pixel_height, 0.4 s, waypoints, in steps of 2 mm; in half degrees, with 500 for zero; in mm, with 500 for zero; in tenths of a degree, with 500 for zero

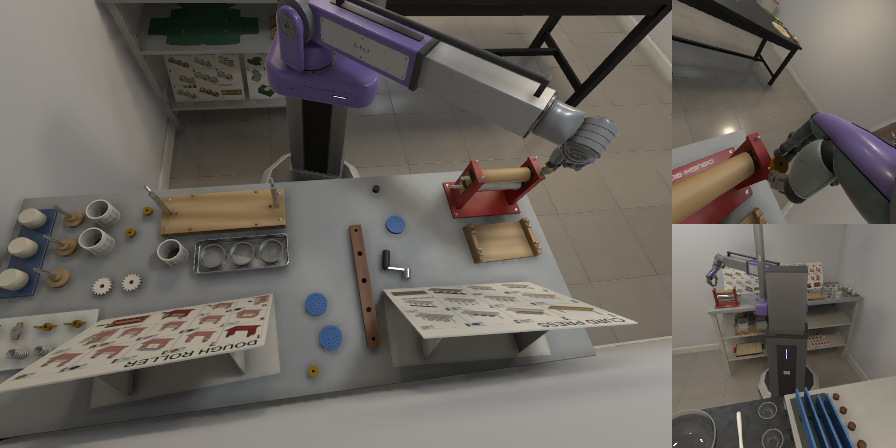R 616 652 499, 0 100 0, 80 0 60, 16, tips 15 29 122, 23 60 122, 7 61 123, -8 29 64, -17 31 56. Base. Camera 1705, 6 90 43, 100 -7 0

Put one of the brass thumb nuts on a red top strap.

R547168523500499499485t502520492i499491497m499492496r500499499l501500502 B500500500
